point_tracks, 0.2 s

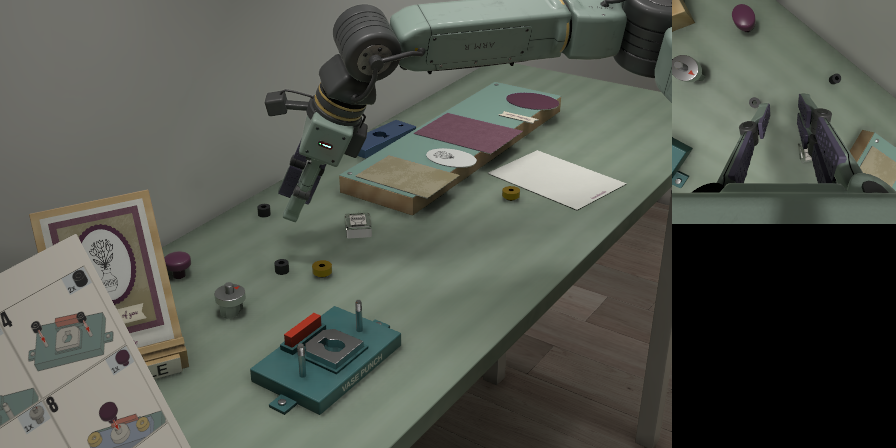R -53 -35 1249, -36 72 59, 9 -61 79, 36. Base. Camera 660, -4 -87 -48
0: (327.4, 126.0, 1.177)
1: (292.6, 209.4, 1.227)
2: (297.6, 184.7, 1.271)
base: (0.000, 0.000, 0.000)

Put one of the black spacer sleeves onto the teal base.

0: (331.8, 117.4, 1.217)
1: (290.3, 194.3, 1.267)
2: (301.5, 173.0, 1.312)
